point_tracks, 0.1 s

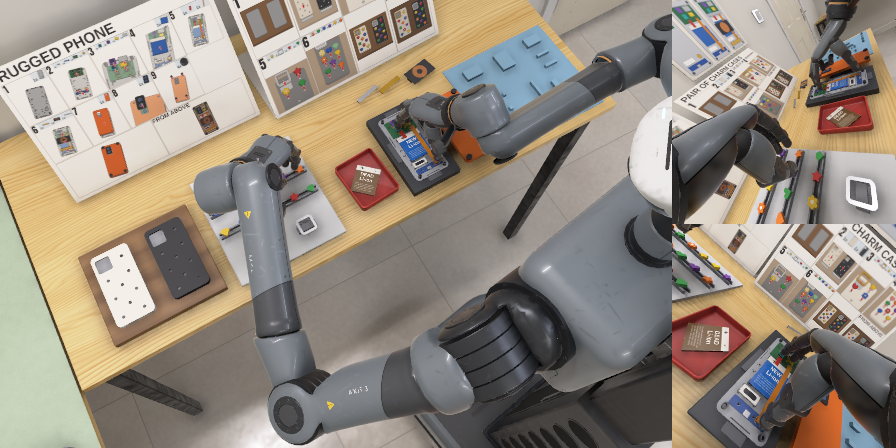R 170 -175 1254, 1 43 90, -62 -70 34, 91, tips 17 -7 124, 28 100 125, 6 101 126, -13 40 67. L -94 -97 1170, 15 24 96, -37 91 -17, 21, tips 17 -28 123, 25 -66 125, 6 -65 125, -14 -66 121. Base. Camera 1147, -3 -38 -93
0: (426.6, 100.1, 1.146)
1: (437.8, 154.8, 1.235)
2: (401.0, 118.7, 1.273)
3: (0.017, -0.007, 0.124)
4: (0.028, 0.100, 0.125)
5: (0.006, 0.101, 0.126)
6: (-0.013, 0.040, 0.067)
10: (268.9, 148.8, 1.055)
11: (280.7, 181.2, 1.166)
12: (289.1, 161.9, 1.173)
13: (0.017, -0.028, 0.123)
14: (0.025, -0.066, 0.125)
15: (0.006, -0.065, 0.125)
16: (-0.014, -0.066, 0.121)
base: (0.000, 0.000, 0.000)

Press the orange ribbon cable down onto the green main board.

0: (427.4, 98.9, 1.142)
1: (437.1, 154.4, 1.231)
2: (401.9, 116.6, 1.269)
3: (0.017, -0.008, 0.123)
10: (268.8, 148.6, 1.055)
11: (280.6, 181.2, 1.167)
12: (289.0, 161.7, 1.174)
13: (0.017, -0.029, 0.123)
16: (-0.015, -0.066, 0.121)
base: (0.000, 0.000, -0.001)
